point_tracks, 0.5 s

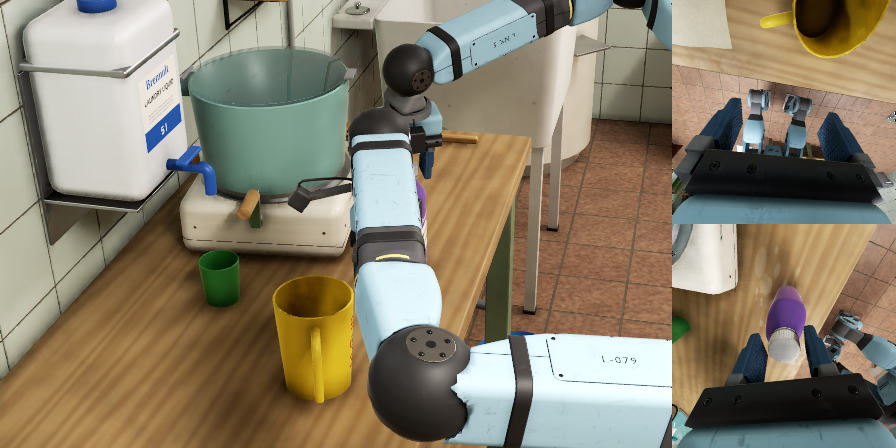R 110 -86 1740, 2 80 60, 98 -13 14, 47. L 59 52 1402, 5 88 48, 29 -47 83, 94. Camera 953, -5 -88 -48
0: (407.2, 100.7, 1.668)
1: (384.8, 170.4, 1.735)
2: (427.0, 165.0, 1.744)
10: (379.2, 179.1, 1.344)
11: (393.2, 242.7, 1.449)
12: (369.6, 288.6, 1.354)

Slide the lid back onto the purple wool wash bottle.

0: (408.0, 91.2, 1.660)
1: (379.8, 162.4, 1.725)
2: (433.5, 155.6, 1.737)
10: (379.2, 179.2, 1.344)
11: (393.1, 242.8, 1.449)
12: (369.6, 288.7, 1.354)
